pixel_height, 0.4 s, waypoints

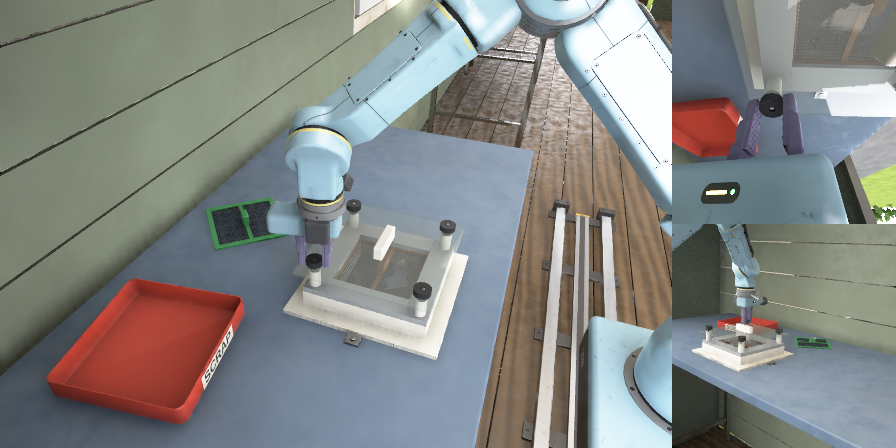R -21 488 592, 0 100 0, 99 0 -14, 25. Base. Camera 585, 0 58 81, 100 0 0

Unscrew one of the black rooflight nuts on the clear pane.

R323253099499430500510 B500500500
